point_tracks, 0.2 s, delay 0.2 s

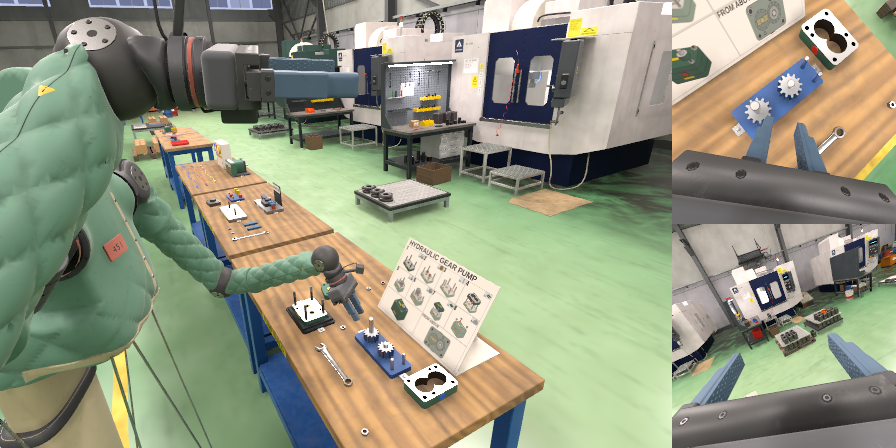R -3 -151 387, 98 -5 18, 18 47 -86, 110. L 70 288 1214, 50 85 14, -40 37 -84, 29. Base. Camera 881, -5 -92 -38
0: (209.7, 72.6, 0.365)
1: (322.3, 68.1, 0.443)
2: (344.6, 85.0, 0.330)
10: (338.2, 281.5, 1.197)
11: (354.1, 316.9, 1.194)
12: (359.4, 308.3, 1.234)
base: (0.000, 0.000, 0.000)

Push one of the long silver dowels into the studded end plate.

0: (209.7, 73.2, 0.365)
1: (322.3, 68.4, 0.442)
2: (344.8, 85.5, 0.330)
10: (363.8, 295.9, 1.126)
11: (379.1, 334.7, 1.119)
12: (385.4, 325.3, 1.158)
